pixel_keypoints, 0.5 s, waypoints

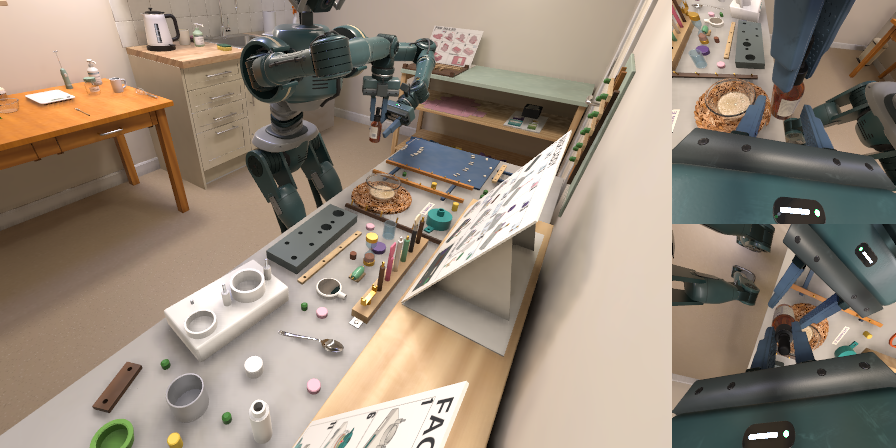R 135 -349 1131, -5 81 59, 100 3 3, 22. L 147 -314 1170, -68 70 -20, -65 -46 61, 50. Base. Camera 605, 4 -81 -59

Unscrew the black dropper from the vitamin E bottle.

R545282499537339500543339499 L563330498533360498548369498 B500499500
